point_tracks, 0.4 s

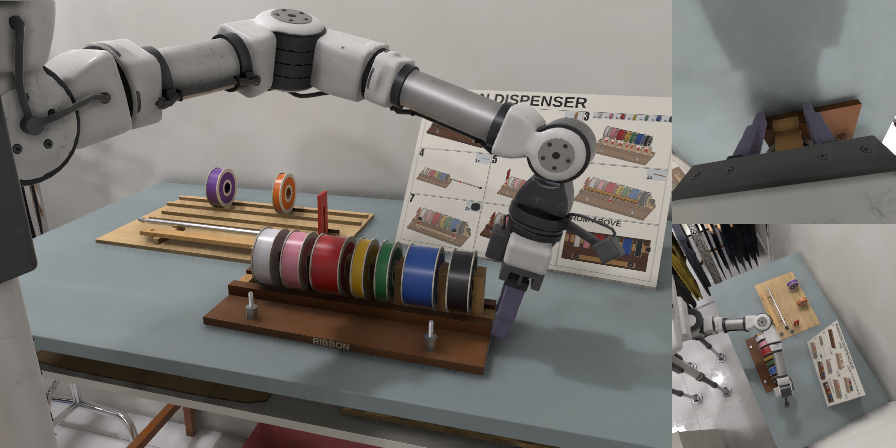R 214 118 725, -17 90 40, -34 33 -88, 52. Base. Camera 383, -2 -94 -33
0: (532.0, 231.2, 0.676)
1: (504.9, 302.2, 0.756)
2: (500.2, 328.7, 0.693)
base: (0.000, 0.000, 0.000)

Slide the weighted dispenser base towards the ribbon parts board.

0: (510.1, 230.0, 0.685)
1: (483.9, 299.8, 0.766)
2: (477.1, 325.6, 0.703)
